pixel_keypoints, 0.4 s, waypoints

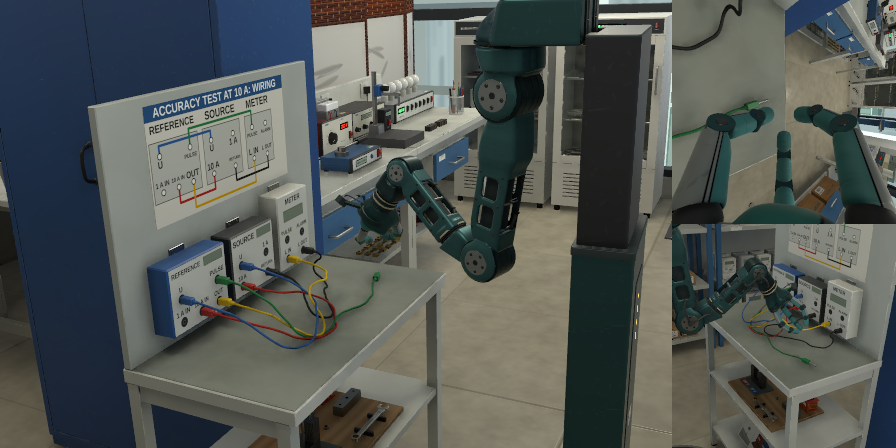R 98 22 1912, 0 41 91, 75 -60 27, 28, tips 0 -23 152, 20 11 152, -19 11 152. Base. Camera 1535, -5 -95 -30

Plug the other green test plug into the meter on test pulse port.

R540534517539563520558548512t500500500i500500500m500500500 B500500500
